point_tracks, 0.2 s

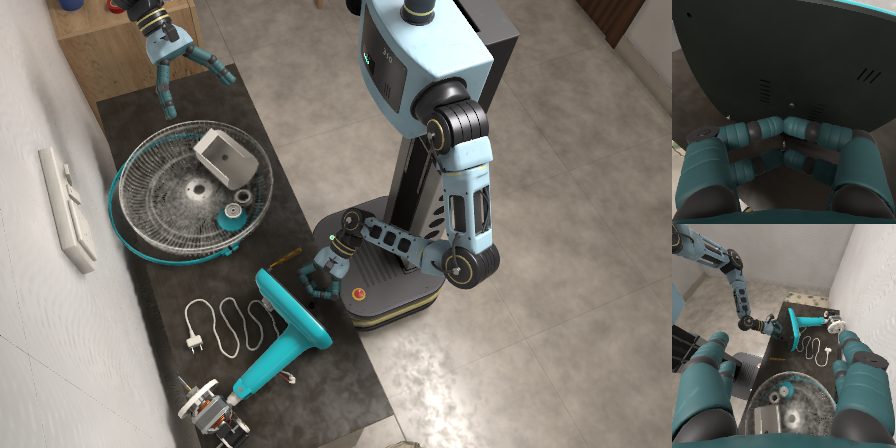R -263 -247 1144, 48 83 30, -78 56 -28, 112, tips 19 -66 131, 19 66 131, -19 66 131, -19 -66 131. L -63 176 1473, -54 81 25, -82 -57 7, 0, tips 19 6 109, 19 -7 109, -19 -7 109, -19 7 109. Camera 2234, 4 -47 -88
0: (162.3, 36.3, 1.109)
1: (226.5, 77.1, 1.163)
2: (168.1, 111.1, 1.126)
3: (0.019, -0.066, 0.131)
4: (0.019, 0.066, 0.131)
5: (-0.019, 0.066, 0.131)
6: (-0.019, -0.066, 0.131)
10: (335.6, 255.7, 1.443)
11: (306.1, 291.9, 1.473)
12: (312.8, 296.6, 1.472)
13: (0.019, 0.006, 0.109)
14: (0.019, -0.007, 0.109)
15: (-0.019, -0.007, 0.109)
16: (-0.019, 0.007, 0.109)

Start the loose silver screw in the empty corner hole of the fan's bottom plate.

0: (162.4, 36.2, 1.109)
1: (226.5, 77.0, 1.163)
2: (168.1, 111.0, 1.126)
10: (342.5, 261.5, 1.422)
11: (310.1, 296.1, 1.452)
12: (316.6, 301.2, 1.452)
13: (0.019, 0.004, 0.108)
14: (0.019, -0.006, 0.108)
15: (-0.019, -0.005, 0.107)
16: (-0.019, 0.005, 0.108)
